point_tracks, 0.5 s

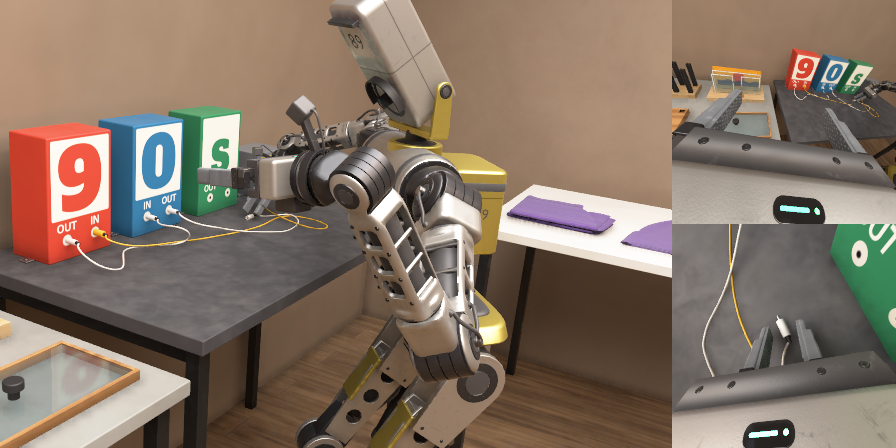R -225 -40 2033, -48 83 -27, -76 -24 60, 34. L -125 -69 1003, -75 -9 66, 67 -14 73, 110. Base. Camera 580, 9 -96 -28
0: (274.2, 172.0, 2.065)
1: (258.8, 210.6, 2.016)
2: (245.0, 206.0, 2.049)
10: (305.8, 175.5, 0.924)
11: (276.1, 166.9, 1.050)
12: (202.1, 175.4, 0.955)
base: (0.000, 0.000, 0.000)

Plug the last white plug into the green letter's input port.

0: (272.7, 175.3, 2.064)
1: (257.4, 214.1, 2.016)
2: (243.6, 209.4, 2.049)
